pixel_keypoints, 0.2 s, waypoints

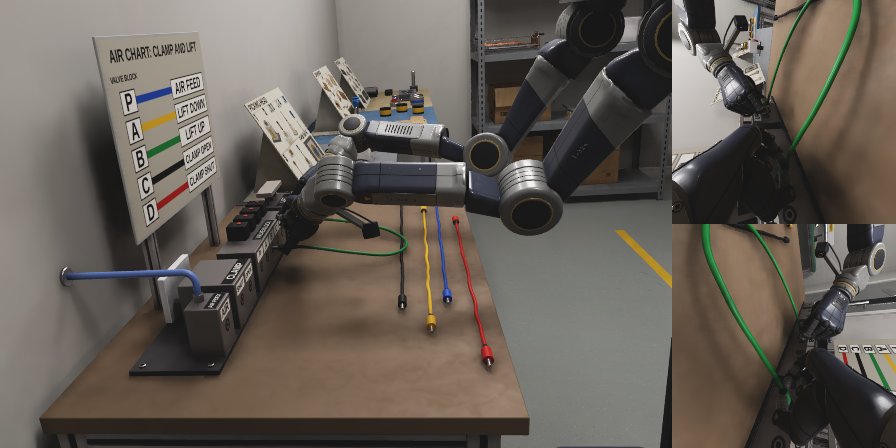R -76 -6 1269, -59 76 29, -10 29 -95, 3, tips 17 33 107, 18 57 109, 6 45 63, -10 43 55, -22 42 51. L -98 48 1114, -60 71 36, -13 36 -92, 3, tips 17 -33 107, 18 -57 109, 7 -45 62, -10 -43 55, -22 -42 51. Base. Camera 1282, -9 -94 -32

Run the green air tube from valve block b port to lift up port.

R495431500464493498463496503t501508495i502490493m500500500r500500500l500500500 L484469501446539503448533498t500492495i502510494m500500500r499500500l500500500 B500500500
